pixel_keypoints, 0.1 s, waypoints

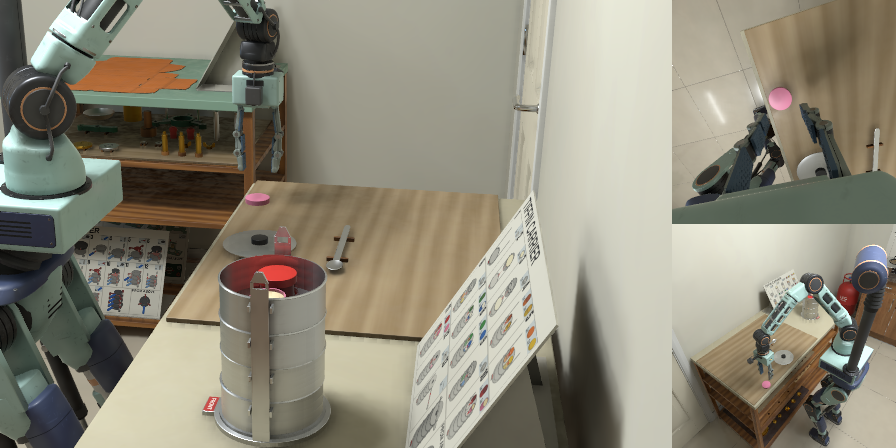R -161 -132 1998, -2 94 35, 99 6 -11, 57. Base. Camera 1552, 2 -93 -36

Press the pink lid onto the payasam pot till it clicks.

R422320502404401503440405503 B500500500
